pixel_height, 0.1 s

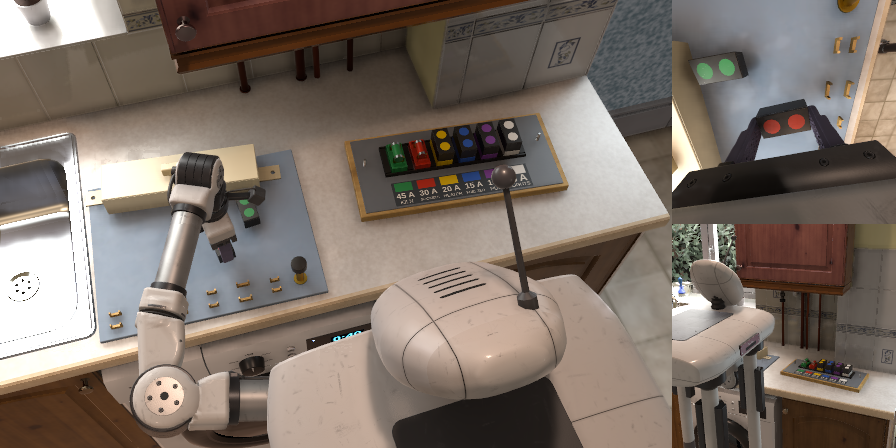R -230 1180 665, 0 100 1, 42 1 -91, 62. Base. Camera 1252, -1 86 51, 100 1 0

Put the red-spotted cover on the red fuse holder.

R231224107499503500495 B500500500
